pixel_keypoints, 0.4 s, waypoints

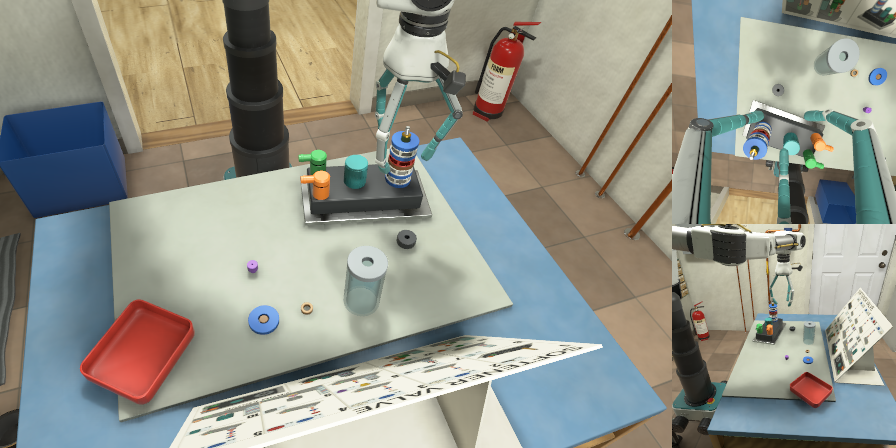R 98 -113 747, -4 66 75, -100 -7 0, 70, tips 0 -42 200, 36 21 199, -36 21 199. Base. Camera 1484, 5 -65 -76

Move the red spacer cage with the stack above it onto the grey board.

R586235560602341550545329559t500500500i501500500m500500500 B500500500
